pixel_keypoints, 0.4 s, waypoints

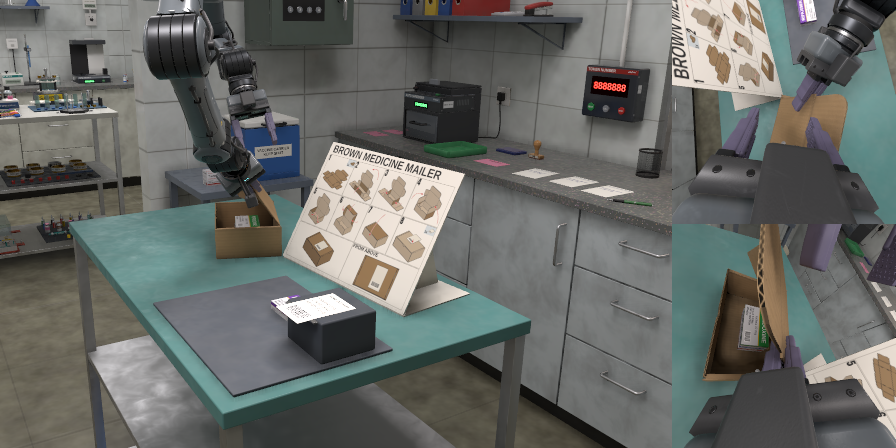R -197 -85 1613, 17 28 94, 79 -61 4, 8. L -187 -196 1634, 28 93 -22, -95 24 -18, 68. Base. Camera 560, 1 -96 -29

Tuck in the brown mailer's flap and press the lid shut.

R401418500413449500420442500 L409311494404384494439373495 B500500500
